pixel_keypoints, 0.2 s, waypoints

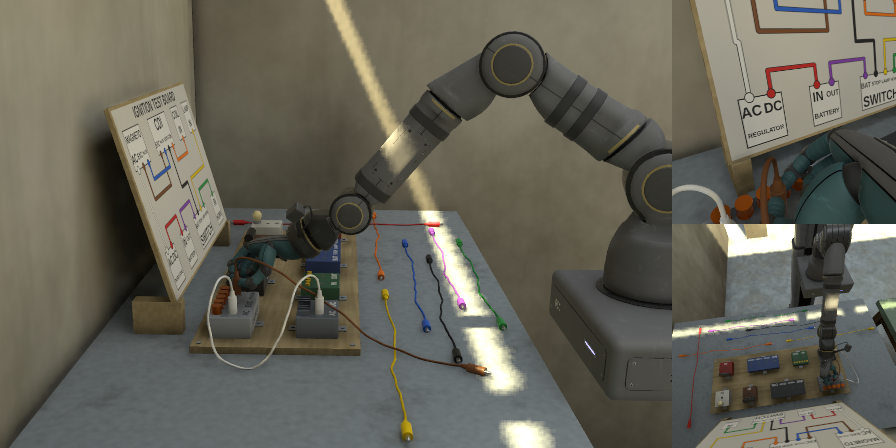R -156 96 1180, -57 78 -26, -63 -22 74, 3, tips 15 27 91, 16 48 92, 5 37 53. Base. Camera 470, 1 -97 -26

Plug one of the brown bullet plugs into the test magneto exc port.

R443508500401600501395595498t502515492i503485490m500501499 B500500500
